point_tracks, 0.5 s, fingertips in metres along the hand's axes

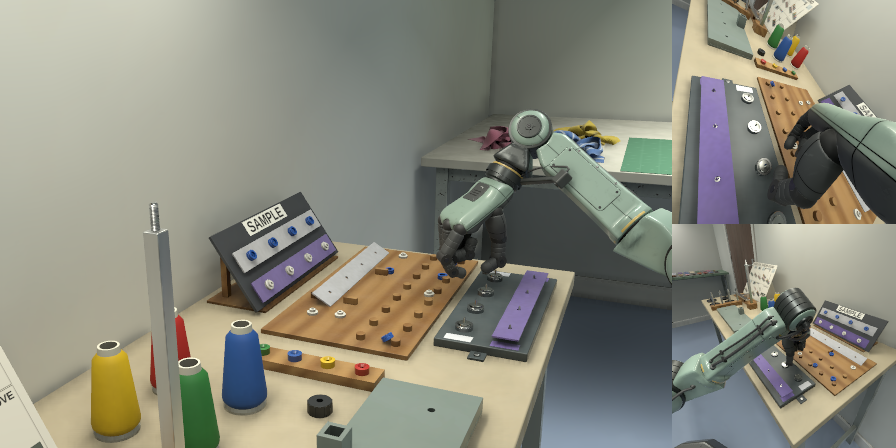R 230 88 1215, 1 96 28, -92 12 -37, 18, tips 22 29 130, 23 80 131, 8 52 86, -13 49 76. Camera 1272, -1 -96 -28
0: (473.4, 206.6, 1.182)
1: (480.0, 273.2, 1.222)
2: (461.0, 276.6, 1.208)
3 thumb: (0.022, 0.029, 0.130)
4 index: (0.023, 0.080, 0.131)
5 middle: (0.008, 0.052, 0.086)
6 ring: (-0.013, 0.049, 0.076)

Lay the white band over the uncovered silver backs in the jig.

0: (420.7, 197.8, 1.223)
1: (431.8, 264.3, 1.255)
2: (406.2, 265.0, 1.252)
3 thumb: (0.022, 0.025, 0.129)
4 index: (0.022, 0.087, 0.130)
5 middle: (0.008, 0.052, 0.089)
6 ring: (-0.013, 0.048, 0.080)
